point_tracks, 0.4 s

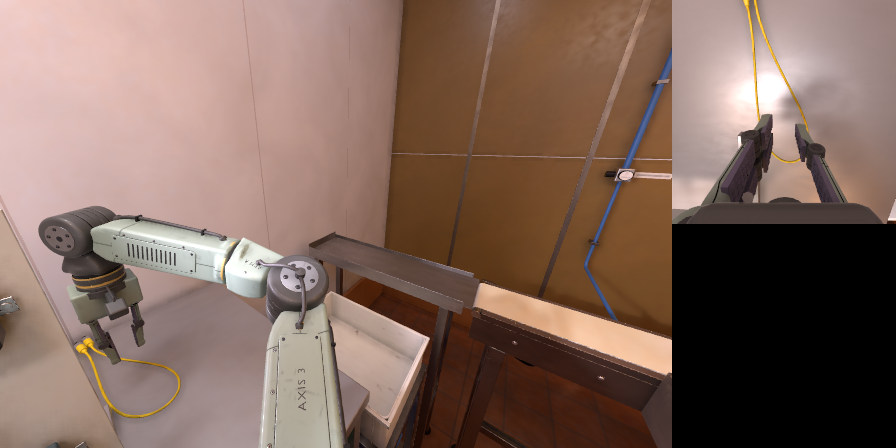R -424 240 452, -5 94 35, 60 -25 76, 29. Base. Head -22 19. Camera 1354, 0 -94 -33
0: (106.6, 292.9, 0.410)
1: (108.1, 350.4, 0.433)
2: (139.8, 334.6, 0.470)
base: (0.000, 0.000, 0.000)
head: (-0.391, 0.338)

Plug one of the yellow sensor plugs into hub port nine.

0: (68.2, 295.6, 0.429)
1: (73.6, 351.2, 0.452)
2: (106.6, 335.7, 0.488)
